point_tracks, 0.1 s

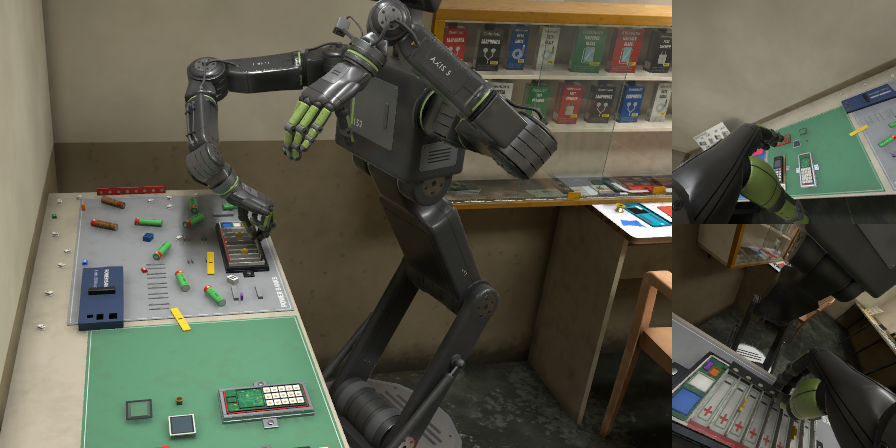R -183 24 1793, -2 88 47, 98 -8 19, 0, tips 15 41 124, 24 53 126, 7 54 125, -10 43 56, -22 42 51. L -27 -130 1281, -7 90 43, 83 -19 53, 96, tips 15 12 123, 21 -106 124, 4 -106 125, -13 -107 122, -28 -104 102. Base. Camera 840, 7 -90 -43
0: (253.6, 186.0, 1.737)
1: (250.9, 233.7, 1.791)
2: (259.6, 232.9, 1.795)
3: (0.015, 0.041, 0.124)
4: (0.024, 0.053, 0.126)
5: (0.007, 0.054, 0.125)
6: (-0.010, 0.043, 0.056)
7: (-0.022, 0.042, 0.051)
10: (323.7, 71.3, 1.229)
11: (347.8, 138.9, 1.312)
12: (288.3, 148.2, 1.250)
13: (0.015, 0.012, 0.123)
14: (0.021, -0.106, 0.124)
15: (0.004, -0.106, 0.125)
16: (-0.013, -0.107, 0.122)
17: (-0.028, -0.104, 0.102)
base: (0.000, 0.000, 0.000)

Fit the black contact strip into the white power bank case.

0: (254.5, 186.8, 1.737)
1: (251.6, 234.6, 1.791)
2: (260.3, 233.9, 1.795)
3: (0.018, 0.061, 0.115)
4: (0.022, 0.043, 0.121)
5: (0.005, 0.043, 0.120)
6: (-0.010, 0.044, 0.055)
10: (323.9, 71.2, 1.230)
11: (347.9, 138.8, 1.312)
12: (288.5, 148.1, 1.250)
